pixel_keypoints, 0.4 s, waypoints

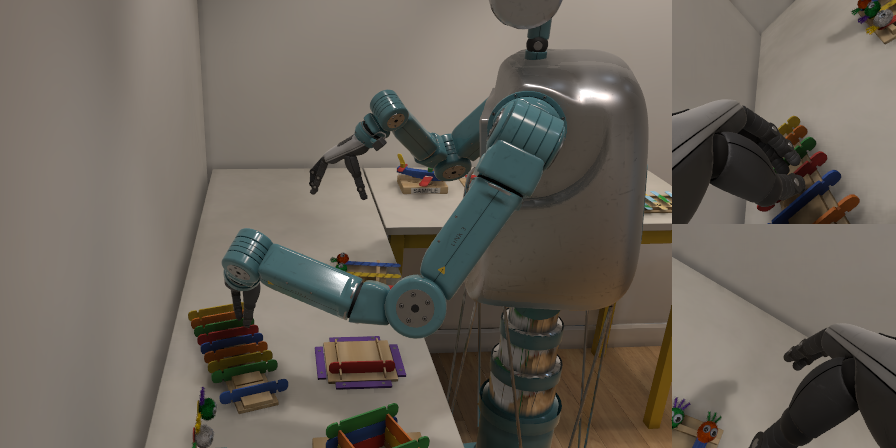R 6 -74 1565, -2 92 40, -96 -13 25, 96, tips 15 -12 123, 21 106 124, 4 106 125. L -170 173 1288, -4 88 47, 34 46 -82, 9, tips 15 -35 125, 23 -59 126, 6 -59 126. Base. Camera 1508, 2 -92 -40

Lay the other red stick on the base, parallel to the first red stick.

R503375500526455500478446500 L390560516393646516389633515t500500500i500500500m500500500
